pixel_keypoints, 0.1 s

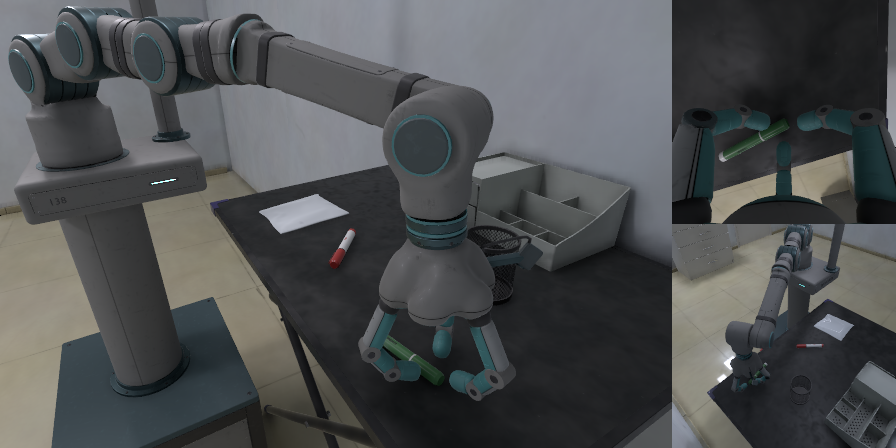R 120 177 482, 10 91 40, -38 41 -83, 41, tips 0 -31 161, 26 15 160, -26 15 160. Camera 1129, -4 -90 -43

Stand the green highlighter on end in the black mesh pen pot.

R598609515604705515594765508t500500500i500500500m500500500
